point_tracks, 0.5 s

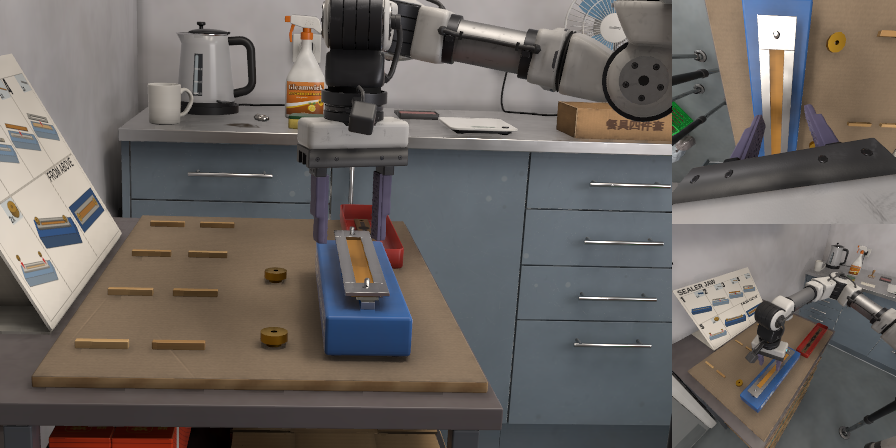R 15 6 1010, -3 97 23, -95 4 -31, 56. Base. Camera 349, 4 -97 -23
0: (352.4, 119.1, 0.983)
1: (381.2, 227.3, 1.022)
2: (315.5, 230.4, 0.998)
base: (0.000, 0.000, 0.000)

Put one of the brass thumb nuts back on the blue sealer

0: (318.7, 123.1, 0.938)
1: (339.8, 233.6, 0.987)
2: (289.5, 242.3, 0.943)
